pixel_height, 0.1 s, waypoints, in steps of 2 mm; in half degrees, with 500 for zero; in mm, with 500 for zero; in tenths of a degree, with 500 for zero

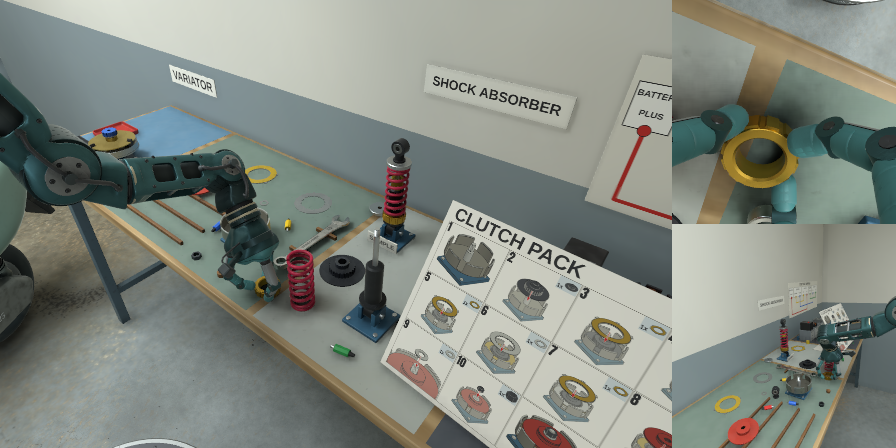R -158 624 632, 0 100 0, -67 0 74, 39, tips 0 -35 152, 10 6 143, -32 18 151. Base. Camera 1442, 0 60 80, 100 0 0

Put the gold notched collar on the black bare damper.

R257284410500501500485t500525489i491495494m532482484 B500500500
